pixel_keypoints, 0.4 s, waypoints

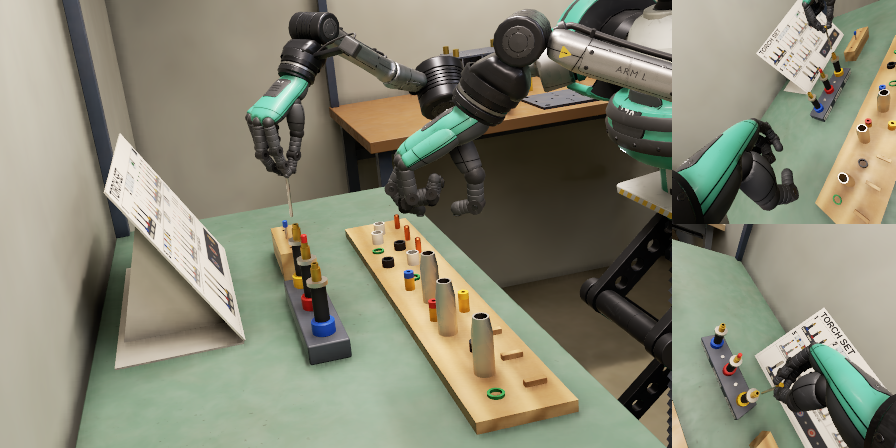R -77 -89 1238, 13 94 32, -74 31 -60, 0, tips 15 39 125, 24 54 126, 6 53 125, -10 41 61, -21 40 55. L 116 -5 898, 13 94 32, 94 -1 -34, 16, tips 17 -25 106, 17 -69 107, 6 -44 74, -10 -40 66, -22 -39 60. Base. Camera 519, -12 -94 -32

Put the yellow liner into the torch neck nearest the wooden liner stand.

R439304499457415500444422498t500505499i499497499m500498499r500500500l500500500 L591336500615492501588493499t499500500i500500500m500500500r500501500l500500500 B500500500
